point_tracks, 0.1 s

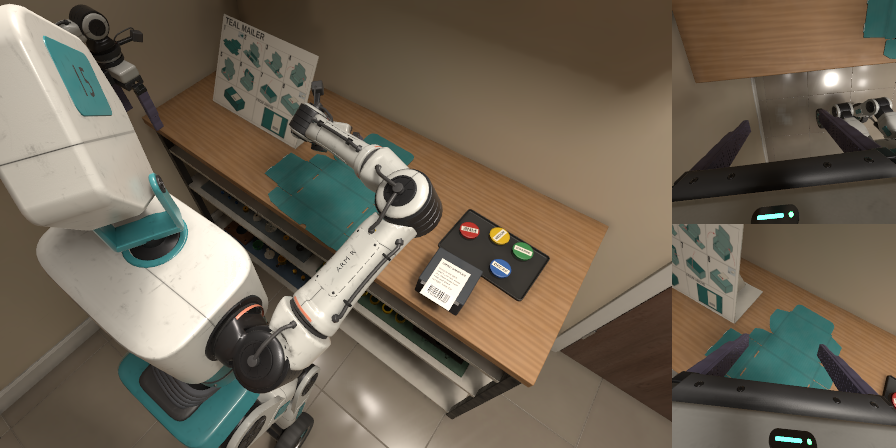R -3 -226 993, 20 -9 98, 96 20 -18, 128. L -547 -307 1047, 2 56 83, 81 48 -34, 128. Base. Camera 1701, -2 -56 -83
0: (323.4, 131.9, 0.876)
1: (307.5, 134.2, 1.007)
2: (360.8, 143.1, 0.980)
10: (119.6, 76.6, 0.948)
11: (158.0, 124.4, 1.022)
12: (124.9, 104.7, 1.072)
base: (0.000, 0.000, 0.000)

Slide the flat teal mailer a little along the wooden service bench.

0: (339.5, 145.0, 0.879)
1: (324.4, 150.8, 1.014)
2: (374.3, 168.9, 0.977)
10: (119.6, 76.6, 0.947)
11: (158.0, 124.4, 1.022)
12: (124.9, 104.6, 1.072)
